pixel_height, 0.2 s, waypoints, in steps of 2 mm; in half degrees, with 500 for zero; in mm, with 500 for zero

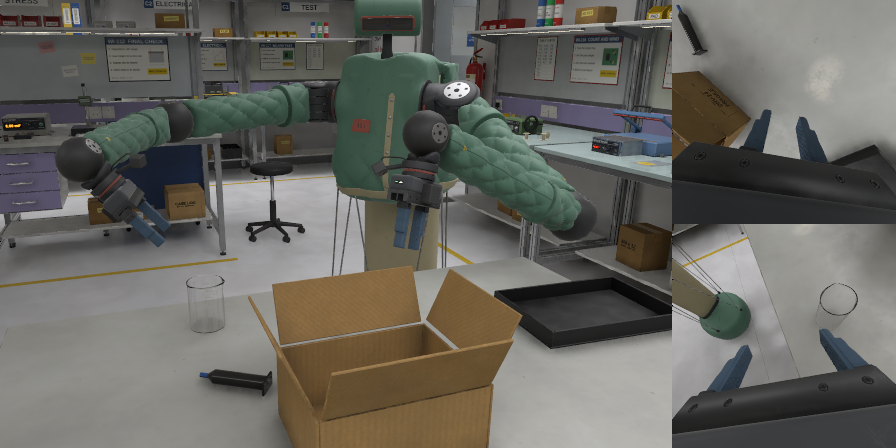R -362 355 1152, 66 75 12, 17 0 -98, 95. L 134 345 1051, -17 95 -27, 67 31 67, 36. Camera 1379, 0 28 96, 100 0 0

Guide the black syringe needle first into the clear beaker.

R158241504500511492500 L384252513499489501500
